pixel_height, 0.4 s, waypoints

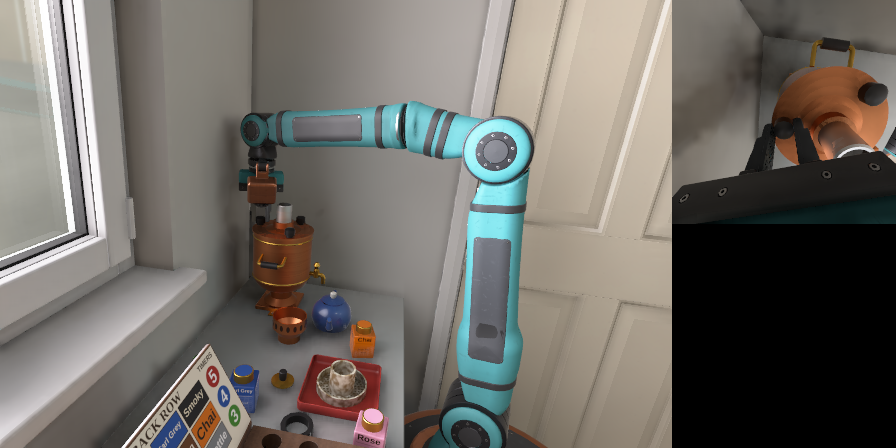R -175 314 1007, 0 100 0, 98 0 19, 25. Camera 558, 2 30 95, 100 -8 0

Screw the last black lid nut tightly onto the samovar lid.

R259216242500600500475
